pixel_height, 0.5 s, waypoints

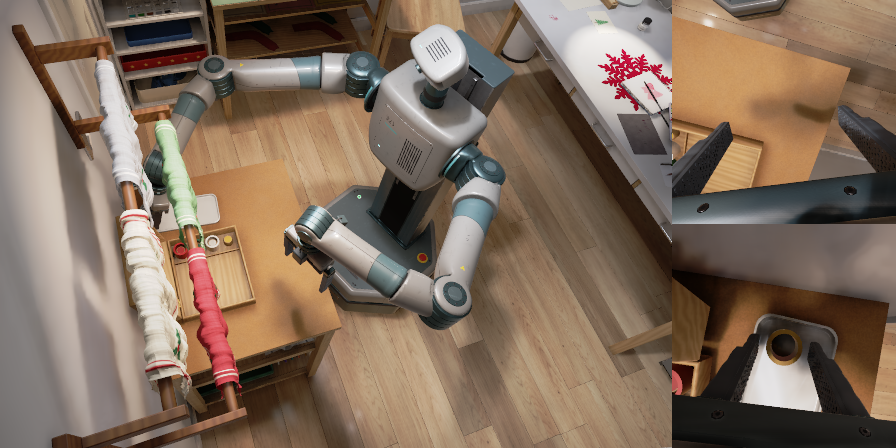R -391 1409 731, -24 97 -9, -33 0 94, 59. L 77 1237 510, 0 100 0, 68 0 -73, 128. Base. Camera 1448, 11 88 46, 99 -13 0

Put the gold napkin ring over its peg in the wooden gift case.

R152216040500500500482 L305268211500500500500
